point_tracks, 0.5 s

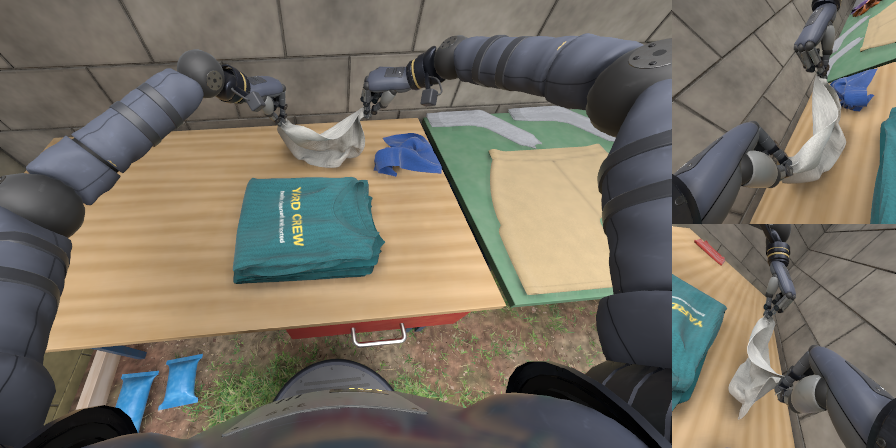R 81 -286 662, -25 34 90, -91 -39 -11, 0, tips 9 42 124, 18 47 124, 6 45 63, -10 43 56, -22 42 51. L -138 -263 647, 11 36 93, -60 77 -23, 0, tips 13 -42 125, 17 -51 125, 6 -45 63, -10 -43 56, -22 -42 51. Base. Head -5 55. Camera 1371, 0 -57 -82
0: (386.9, 71.3, 0.554)
1: (370.0, 113.8, 0.663)
2: (363.1, 110.4, 0.661)
3: (0.009, 0.042, 0.124)
4: (0.018, 0.047, 0.124)
5: (0.006, 0.045, 0.063)
6: (-0.010, 0.043, 0.056)
7: (-0.022, 0.042, 0.051)
10: (262.4, 76.4, 0.535)
11: (277.4, 121.3, 0.644)
12: (282.6, 116.0, 0.649)
13: (0.013, -0.042, 0.125)
14: (0.017, -0.051, 0.125)
15: (0.006, -0.045, 0.063)
16: (-0.010, -0.043, 0.056)
17: (-0.022, -0.042, 0.051)
base: (0.000, 0.000, 0.000)
head: (-0.088, 0.960)

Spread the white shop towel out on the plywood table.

0: (399.9, 41.5, 0.503)
1: (377.2, 94.5, 0.609)
2: (369.9, 90.1, 0.607)
3: (0.016, 0.059, 0.119)
4: (0.020, 0.033, 0.118)
6: (-0.011, 0.043, 0.056)
7: (-0.021, 0.041, 0.051)
10: (241.5, 50.1, 0.479)
11: (263.8, 101.8, 0.591)
12: (268.1, 95.1, 0.595)
13: (0.017, -0.059, 0.119)
14: (0.020, -0.034, 0.118)
16: (-0.011, -0.043, 0.055)
17: (-0.022, -0.042, 0.050)
base: (0.000, 0.000, 0.001)
head: (-0.085, 0.960)
